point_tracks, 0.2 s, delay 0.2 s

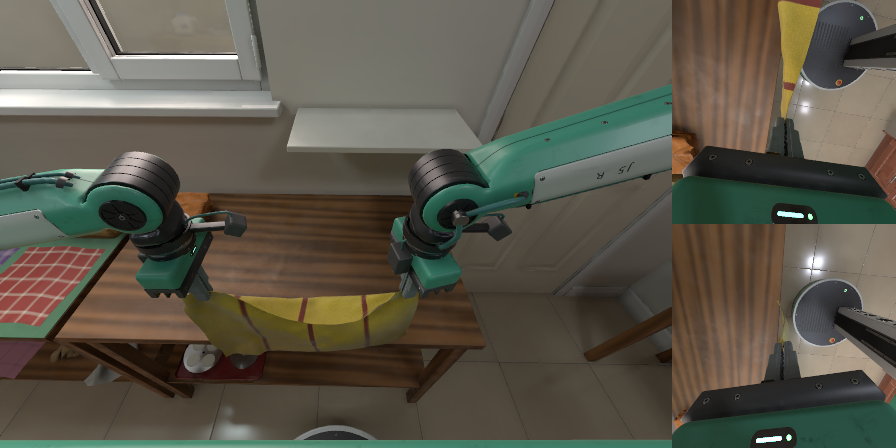R 122 109 442, 0 70 71, 25 69 -68, 2. L -224 113 442, 0 72 70, -1 70 -72, 2. Base. Head 0 45. Camera 681, 0 -71 -71
0: (424.9, 240.9, 0.356)
1: (404.4, 282.0, 0.449)
2: (410.1, 293.4, 0.434)
10: (171.1, 243.1, 0.358)
11: (199.8, 296.1, 0.434)
12: (204.6, 284.7, 0.450)
base: (0.000, 0.000, 0.000)
head: (-0.001, 0.785)

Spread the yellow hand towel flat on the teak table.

0: (425.7, 241.8, 0.357)
1: (405.9, 285.5, 0.447)
2: (411.1, 295.6, 0.432)
10: (170.1, 243.6, 0.360)
11: (198.6, 298.0, 0.433)
12: (203.2, 287.6, 0.448)
